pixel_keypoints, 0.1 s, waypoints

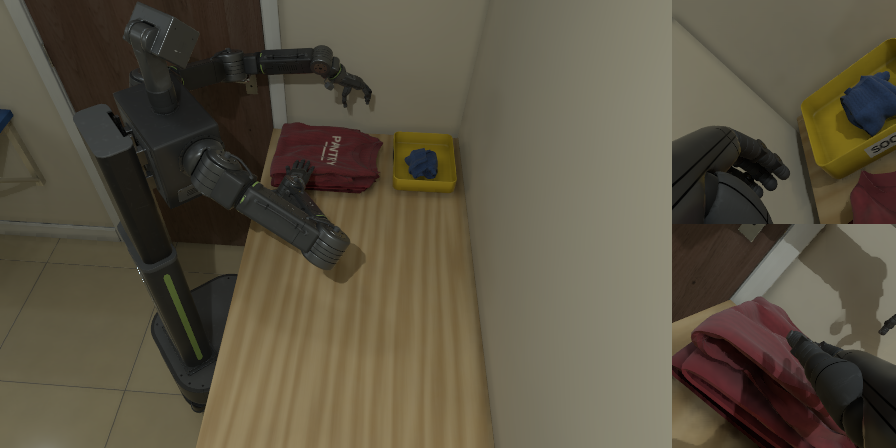R -126 -120 1678, 4 37 93, 13 -92 36, 25, tips 46 87 63, 22 121 81, 4 128 86, -15 122 81, -33 102 74. L 69 -411 1761, 9 63 77, -98 18 -3, 61, tips 13 -2 104, 18 -76 106, 3 -76 105, -11 -77 103, -23 -78 91. Base. Camera 1265, 1 -65 -76

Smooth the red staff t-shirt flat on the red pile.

R448404514452437515454422513t500501499i500499500m501500500r500501499l500501498 L517273500508321500530316500t500499500i500500500m500500500r500501500l500501500 B500500500
